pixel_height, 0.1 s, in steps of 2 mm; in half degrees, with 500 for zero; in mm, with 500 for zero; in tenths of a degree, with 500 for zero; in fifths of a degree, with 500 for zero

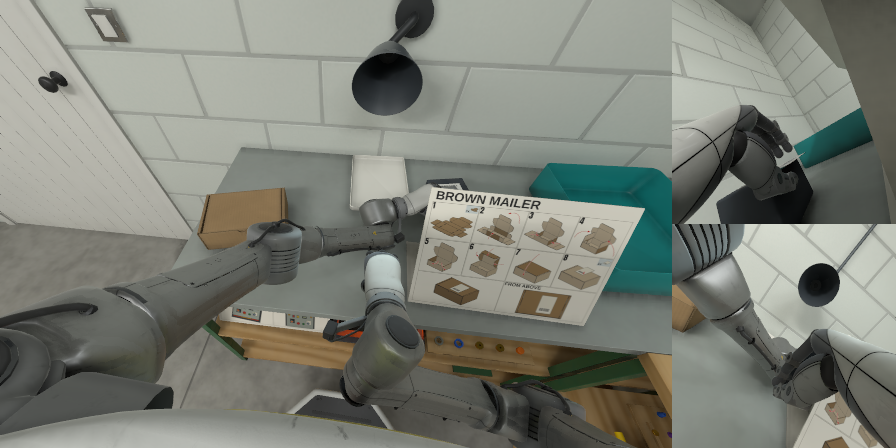R 79 528 282, 5 90 43, 11 -43 90, 0, tips 18 44 134, 25 55 135, 6 53 135, -11 45 65. L 336 582 531, 83 53 17, -49 85 -20, 30, tips 15 -28 134, 26 -73 135, 7 -74 135, -11 -44 71. Base. Head 8 51. Camera 1442, 0 78 63, 100 0 0

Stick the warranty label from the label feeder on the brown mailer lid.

R371273457500500500500t500503499i499498499m500500499r500500500 L448207430500500500501t500500500r500500500 B500500500
